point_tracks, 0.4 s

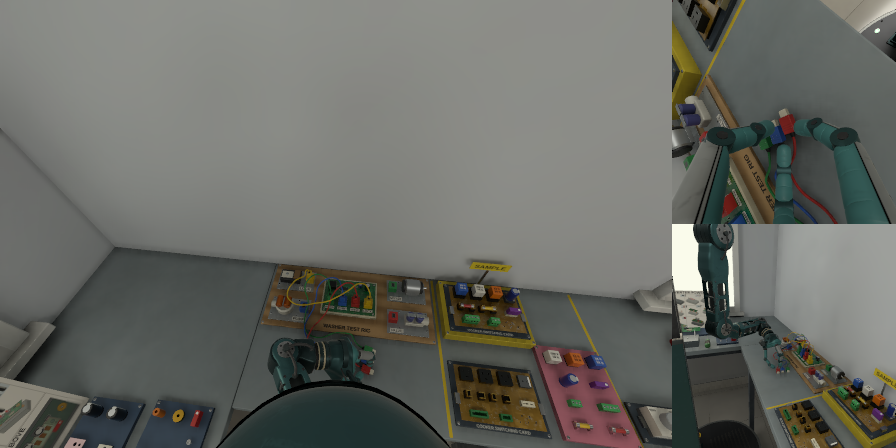R 68 381 746, 55 50 67, -83 46 33, 28, tips 0 -22 152, 19 11 153, -20 11 152. Base. Camera 845, 0 -67 -74
0: (336.1, 356.1, 0.666)
1: (368.1, 361.6, 0.738)
2: (352.8, 366.7, 0.754)
3: (0.000, -0.022, 0.152)
4: (0.019, 0.011, 0.153)
5: (-0.020, 0.011, 0.152)
base: (0.000, 0.000, 0.000)

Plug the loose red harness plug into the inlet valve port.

0: (337.0, 359.8, 0.673)
1: (368.3, 365.1, 0.745)
2: (353.1, 370.1, 0.761)
4: (0.020, 0.011, 0.153)
5: (-0.020, 0.011, 0.153)
